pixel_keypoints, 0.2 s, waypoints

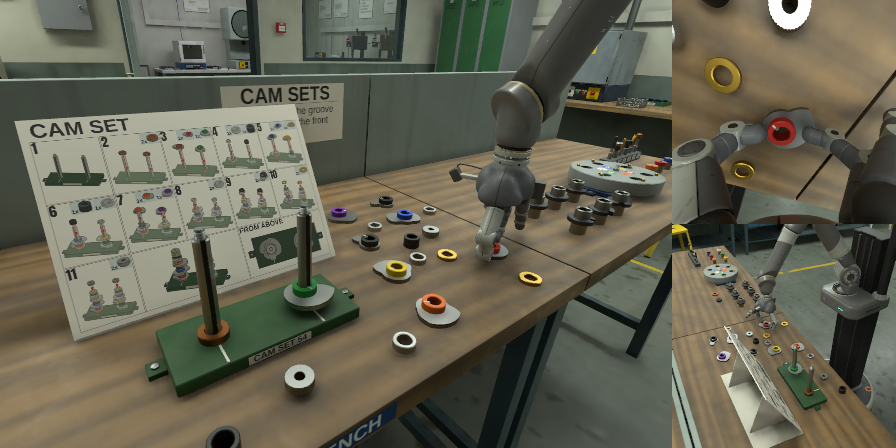R 308 48 741, -2 90 44, 56 -35 75, 44, tips 0 -34 157, 30 125 157, 0 33 159, -30 125 157. Camera 362, 3 -90 -43

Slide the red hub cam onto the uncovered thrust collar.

R665453502648545505656528498t500505501i500500500m500496501r500500500
